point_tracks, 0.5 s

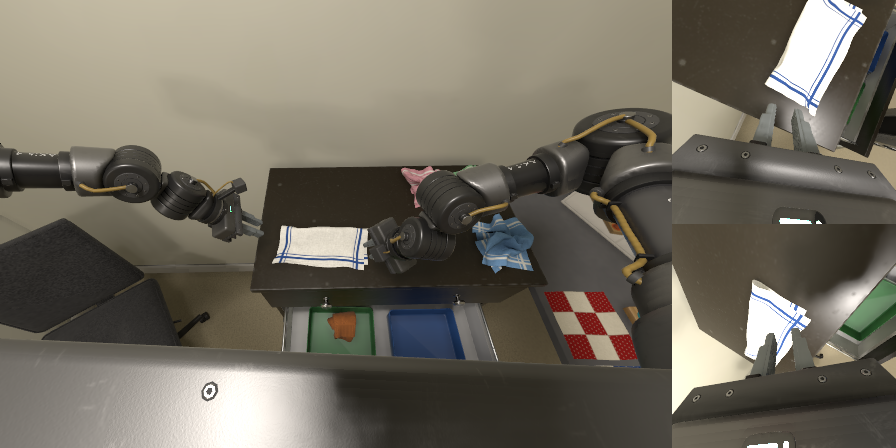R 89 64 643, -33 18 93, 47 88 0, 22. L -206 10 674, 48 31 82, 24 85 -47, 23. Base. Camera 1053, 0 -54 -84
0: (396.9, 243.6, 0.532)
1: (366.6, 241.3, 0.643)
2: (374.5, 256.0, 0.643)
10: (217.0, 210.8, 0.575)
11: (257.1, 234.1, 0.664)
12: (255.5, 219.9, 0.684)
base: (0.000, 0.000, 0.000)

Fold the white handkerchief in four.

0: (384.3, 246.2, 0.528)
1: (355.3, 242.5, 0.639)
2: (369.4, 254.7, 0.645)
10: (224.7, 205.6, 0.580)
11: (261.8, 229.0, 0.673)
12: (257.3, 216.5, 0.694)
